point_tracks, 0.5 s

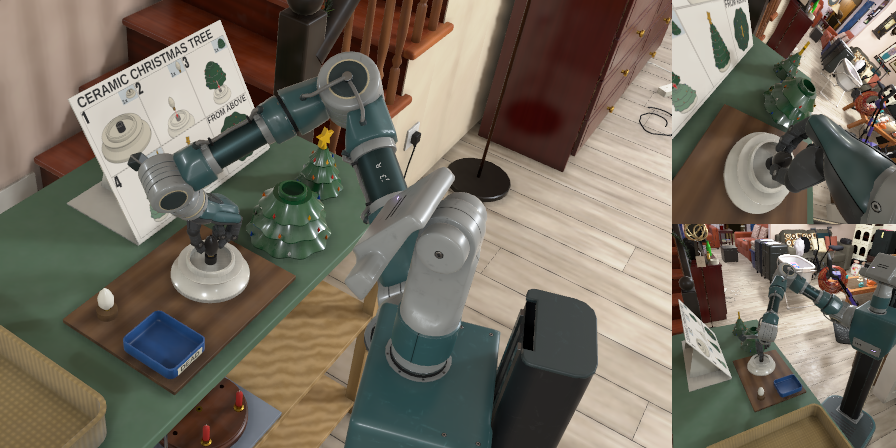R -224 34 1440, -12 75 65, 69 -41 60, 19, tips 18 28 124, 23 61 124, 6 63 125, -10 40 62, -21 39 55. Camera 1075, 11 -75 -65
0: (210.8, 189.5, 1.363)
1: (201.2, 246.5, 1.429)
2: (218.1, 237.4, 1.452)
3: (0.018, 0.028, 0.124)
4: (0.023, 0.061, 0.124)
5: (0.006, 0.063, 0.125)
6: (-0.010, 0.040, 0.062)
7: (-0.021, 0.039, 0.055)

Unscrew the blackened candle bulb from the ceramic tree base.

0: (209.9, 188.6, 1.363)
1: (211.0, 245.5, 1.432)
2: (207.2, 236.6, 1.448)
3: (0.015, 0.042, 0.120)
4: (0.023, 0.057, 0.124)
5: (0.005, 0.055, 0.122)
6: (-0.010, 0.041, 0.057)
7: (-0.021, 0.040, 0.052)
